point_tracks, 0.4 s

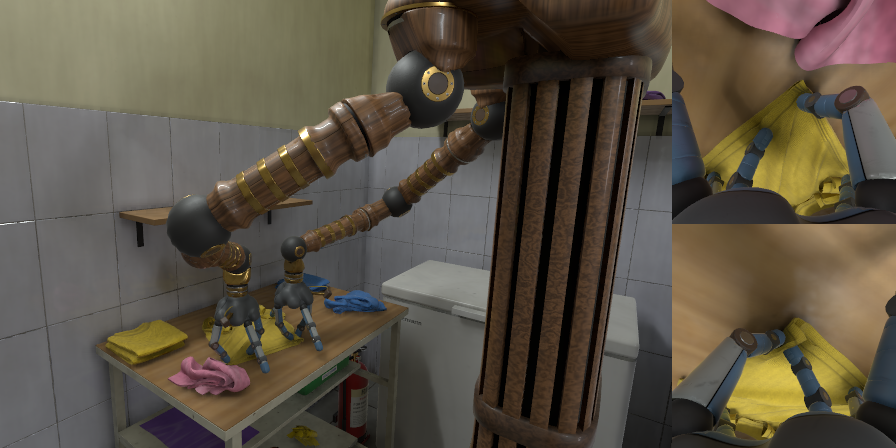R -136 355 1270, -2 98 18, -80 9 -59, 4, tips 0 -12 179, 146 0 157, 0 12 178, -147 0 157. L -283 374 1139, -3 98 18, -74 10 -66, 52, tips 0 36 179, 146 0 157, 0 -36 179, -146 0 157. Base. Camera 592, 3 -98 -17
0: (292.9, 297.7, 1.249)
1: (296.2, 332.1, 1.277)
2: (289.8, 334.0, 1.263)
3: (0.000, -0.012, 0.179)
4: (0.146, 0.000, 0.157)
5: (0.000, 0.012, 0.178)
6: (-0.147, 0.000, 0.157)
10: (236.7, 313.0, 1.118)
11: (225.8, 356.1, 1.115)
12: (248.4, 348.2, 1.163)
13: (0.000, 0.036, 0.179)
14: (0.146, 0.000, 0.157)
15: (0.000, -0.036, 0.179)
16: (-0.146, 0.000, 0.157)
base: (0.000, 0.000, 0.000)

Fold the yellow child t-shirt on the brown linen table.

0: (292.9, 298.2, 1.249)
1: (295.8, 332.7, 1.277)
2: (290.4, 334.3, 1.265)
3: (0.000, -0.003, 0.178)
4: (0.147, 0.000, 0.157)
5: (0.000, 0.008, 0.179)
10: (236.8, 313.6, 1.118)
11: (225.5, 356.9, 1.115)
12: (249.1, 348.6, 1.165)
13: (0.000, 0.040, 0.181)
15: (0.000, -0.037, 0.179)
16: (-0.146, 0.000, 0.158)
